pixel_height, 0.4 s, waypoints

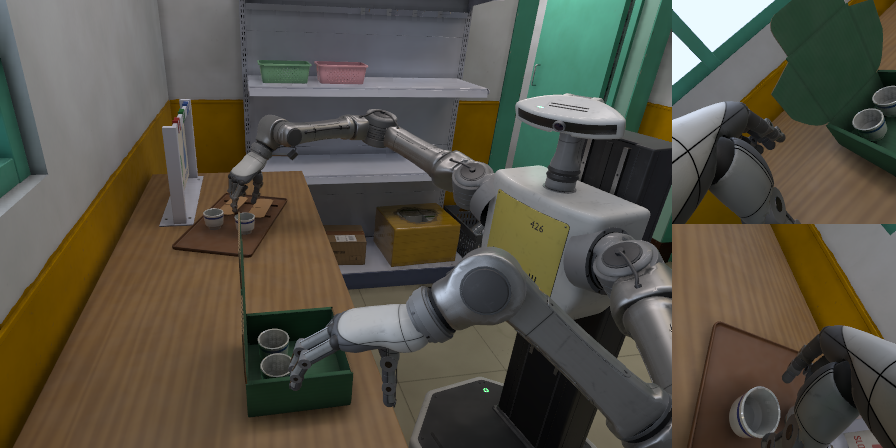R -246 523 1228, -14 99 10, -60 0 -80, 40, tips 12 12 134, 17 89 136, 7 47 80, -11 44 71. L 30 441 454, -21 98 2, 97 21 -12, 104, tips 9 10 133, 25 -112 135, 6 -113 135, -11 -113 131. Base. Camera 619, 2 43 90, 100 -4 0

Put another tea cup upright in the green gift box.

R244207083500500500503t500498500i500503500m500500500r500500499 L345380178 B500500500
